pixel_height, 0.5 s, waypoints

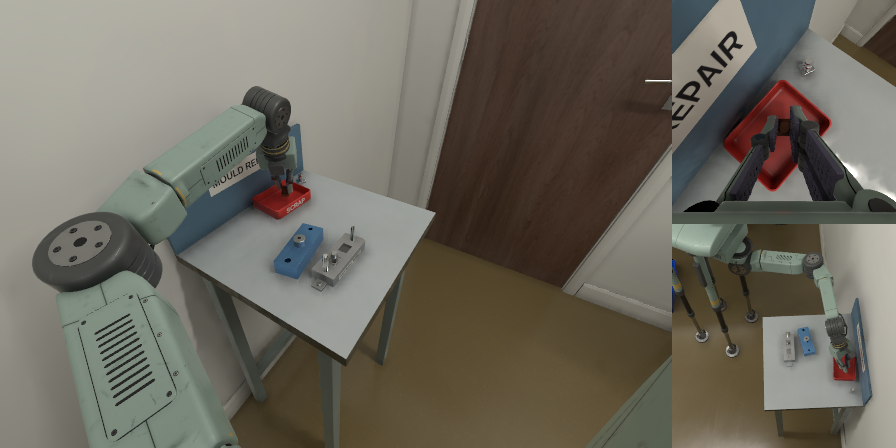R -137 402 669, -3 90 43, 100 0 6, 15. Base. Camera 460, 0 63 78, 100 0 0

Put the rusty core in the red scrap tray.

R284188039500500500513 B500500500
